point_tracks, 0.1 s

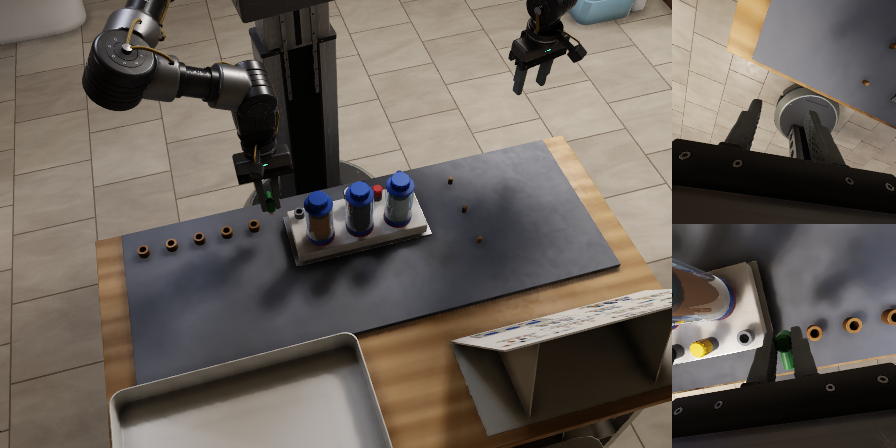R -137 -43 1399, 10 80 59, -96 23 -14, 17. L 414 -300 1438, 2 59 81, -89 38 -25, 50. Base. Camera 1200, -3 -59 -81
0: (259.7, 152.5, 1.329)
1: (278.1, 200.3, 1.402)
2: (260.5, 204.3, 1.397)
10: (541.0, 36.9, 1.341)
11: (515.1, 88.0, 1.429)
12: (541.8, 77.3, 1.447)
base: (0.000, 0.000, 0.000)

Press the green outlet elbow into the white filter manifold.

0: (281.2, 146.7, 1.326)
1: (294.6, 195.9, 1.398)
2: (285.0, 198.1, 1.395)
10: (540.6, 36.6, 1.341)
11: (514.7, 87.7, 1.429)
12: (541.5, 76.9, 1.447)
